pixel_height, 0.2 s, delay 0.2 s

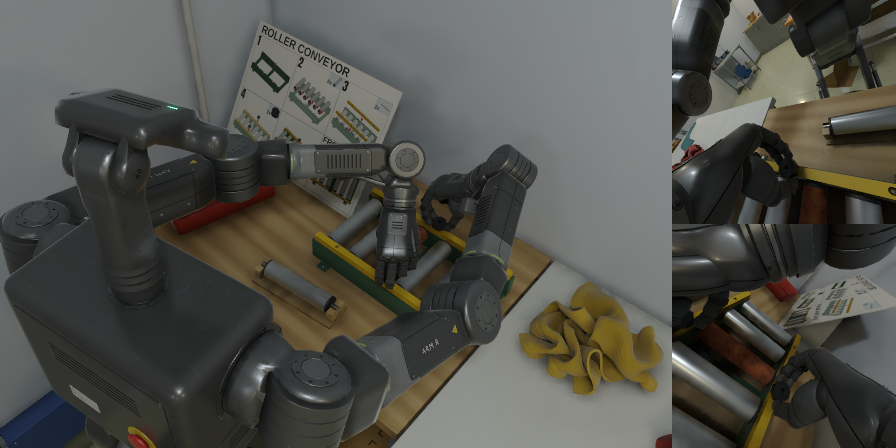R 224 943 888, 0 100 0, -77 -1 64, 22, tips 14 30 124, 24 68 125, 6 66 125, -10 43 56, -22 42 51. L 104 943 757, 0 100 -1, 9 1 100, 24, tips 15 -26 125, 24 -66 126, 6 -65 125, -10 -40 66, -21 -39 60. Base. Camera 1026, 1 73 68, 100 -1 0

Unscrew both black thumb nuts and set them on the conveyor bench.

R439222084500562499506t500496500i500503500m500504500r500500500l500500500 L383271084500438501482t501478493i498511496m500509496r500500495l501499495 B500500500
